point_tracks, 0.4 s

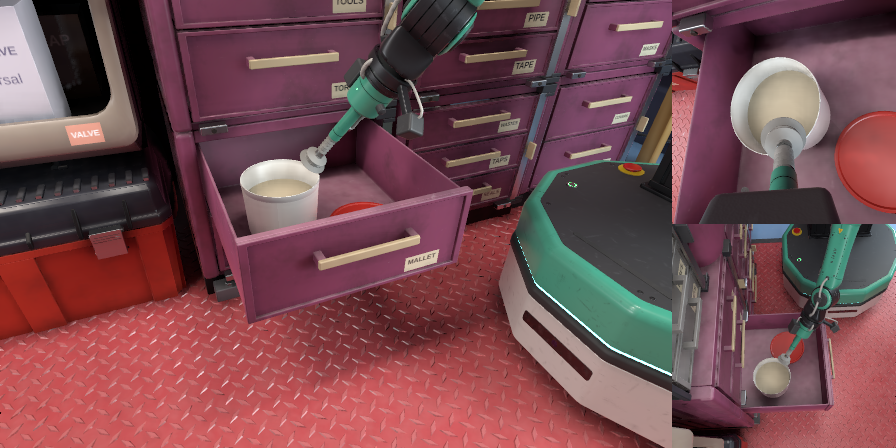R -36 -97 664, -55 50 66, 77 2 63, 40. Camera 440, 2 -82 -57
0: (357.2, 108.0, 0.584)
1: (295.5, 158.4, 0.645)
2: (326.8, 162.7, 0.683)

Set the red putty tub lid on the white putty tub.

0: (370.3, 99.3, 0.587)
1: (317.1, 162.9, 0.645)
2: (346.4, 161.2, 0.684)
